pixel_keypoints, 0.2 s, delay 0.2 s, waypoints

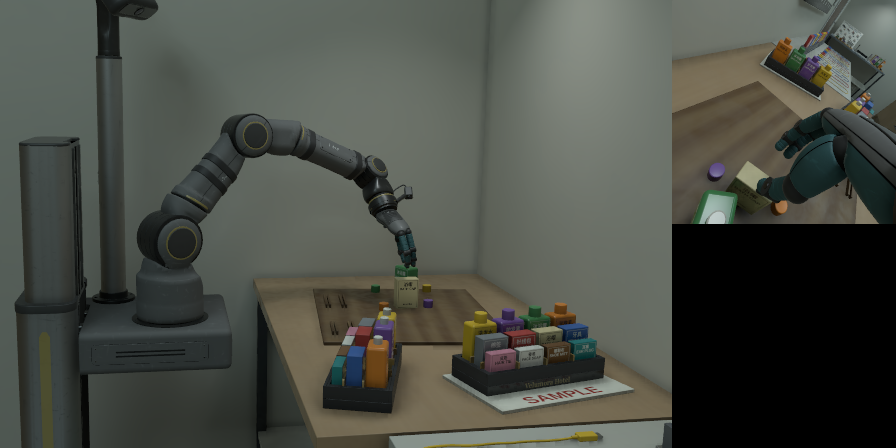R 154 78 1765, 22 96 20, 23 14 -96, 35, tips 13 15 105, 17 63 106, 3 63 105. Base. Camera 470, 2 -99 -16

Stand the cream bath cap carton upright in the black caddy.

R557479504566554502573562505t500500500i500500500m500500500 B500501500
